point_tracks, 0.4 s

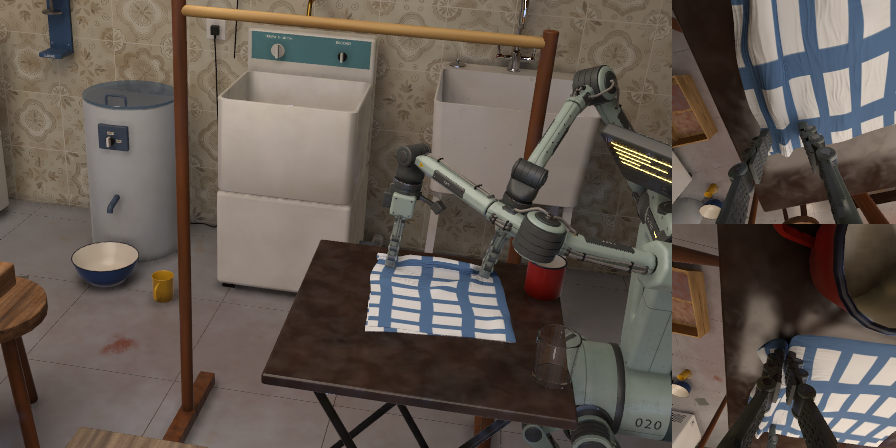R 337 100 1886, -29 85 44, -17 41 -90, 4. L 130 70 1923, -16 90 41, -17 38 -91, 43. Camera 1664, 6 -91 -42
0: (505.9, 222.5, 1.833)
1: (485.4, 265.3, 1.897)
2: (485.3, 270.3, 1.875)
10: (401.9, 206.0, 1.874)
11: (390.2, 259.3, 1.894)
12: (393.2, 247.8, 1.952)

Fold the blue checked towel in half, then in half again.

0: (505.5, 223.6, 1.834)
1: (485.2, 266.3, 1.899)
2: (485.1, 271.5, 1.876)
10: (401.8, 205.9, 1.878)
11: (389.4, 261.4, 1.880)
12: (393.0, 248.5, 1.958)
